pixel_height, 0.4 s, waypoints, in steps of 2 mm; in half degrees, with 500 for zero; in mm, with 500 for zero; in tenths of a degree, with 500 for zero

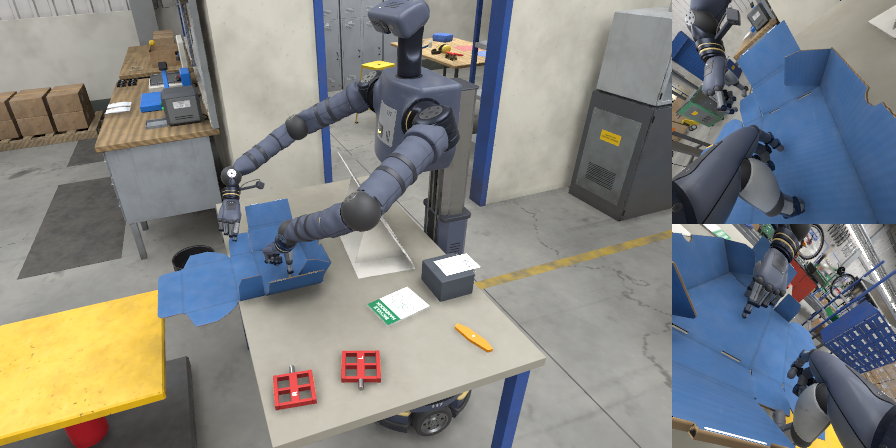R -392 854 1357, -9 99 -13, 14 -12 -98, 30, tips 16 16 107, 16 78 108, 6 44 74, -10 40 66, -22 39 60. L -213 883 1208, 0 100 0, 59 0 -81, 49, tips 14 -4 125, 15 -92 126, 6 -43 73, -9 -40 64, -21 -39 58. Base. Camera 1720, -2 51 86, 100 5 0

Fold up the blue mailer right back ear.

R235238436500500499497t501502499i500500500m500500500r500500500l501500500 L284271412500500499505t500504499i500498500m500500500r500500500l500500499 B500500500
